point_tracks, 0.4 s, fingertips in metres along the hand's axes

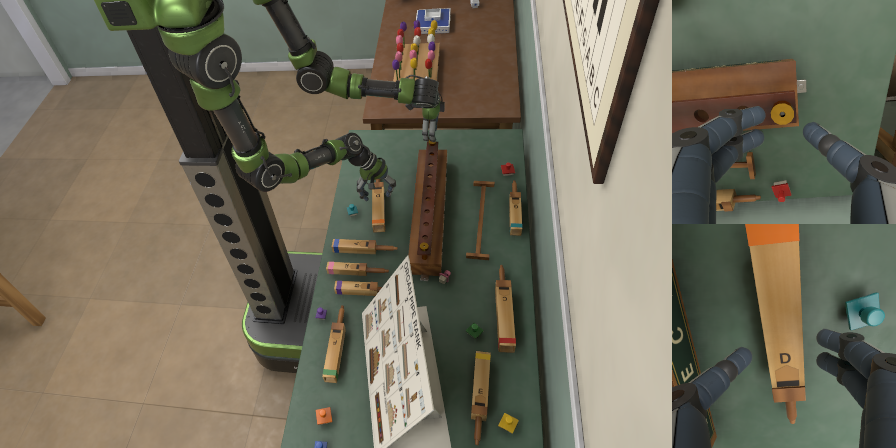R 139 -101 1925, 15 64 75, -99 7 14, 57, tips 0 -38 145, 12 37 147, -12 37 146. L 329 -311 1948, 15 63 76, 33 -75 57, 34, tips 0 26 145, 12 -25 146, -12 -25 146. Base. Camera 1481, -14 -64 -76
0: (372.4, 167.6, 1.835)
1: (387.6, 192.2, 1.920)
2: (364.7, 193.9, 1.930)
3 thumb: (0.000, -0.038, 0.145)
4 index: (0.012, 0.037, 0.147)
5 middle: (-0.012, 0.037, 0.146)
10: (430.6, 104.0, 1.857)
11: (433.3, 126.6, 1.964)
12: (429.6, 137.1, 1.933)
13 thumb: (0.000, 0.026, 0.145)
14 index: (0.012, -0.025, 0.146)
15 middle: (-0.012, -0.025, 0.146)
base: (0.000, 0.000, 0.000)

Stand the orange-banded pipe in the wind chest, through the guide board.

0: (373.2, 173.8, 1.855)
1: (388.2, 197.8, 1.940)
2: (365.4, 199.5, 1.951)
10: (427.4, 103.3, 1.809)
11: (432.2, 125.0, 1.919)
12: (422.0, 139.3, 1.880)
13 thumb: (0.000, 0.038, 0.145)
14 index: (0.012, -0.037, 0.146)
15 middle: (-0.012, -0.037, 0.146)
